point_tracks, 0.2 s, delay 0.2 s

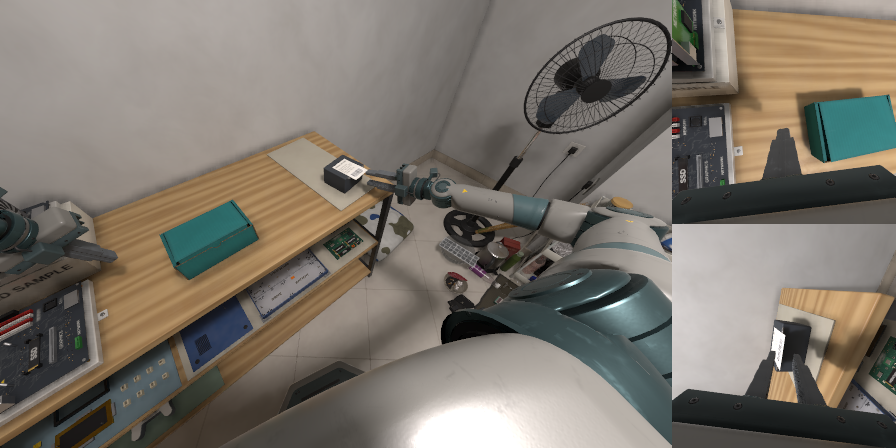R 126 -169 816, -75 -31 59, 20 74 64, 32. L -554 78 545, -2 35 94, 74 -63 25, 0. Base. Head -24 50. Camera 608, 0 -64 -77
0: (399.8, 183.2, 0.745)
1: (368.8, 170.3, 0.799)
2: (370.3, 182.7, 0.832)
10: (49.3, 242.1, 0.433)
11: (111.4, 252.4, 0.548)
12: (103.3, 257.9, 0.543)
base: (0.000, 0.000, 0.000)
head: (-0.415, 0.877)

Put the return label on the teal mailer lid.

0: (395.9, 181.7, 0.750)
1: (365.4, 168.9, 0.804)
2: (367.0, 181.3, 0.837)
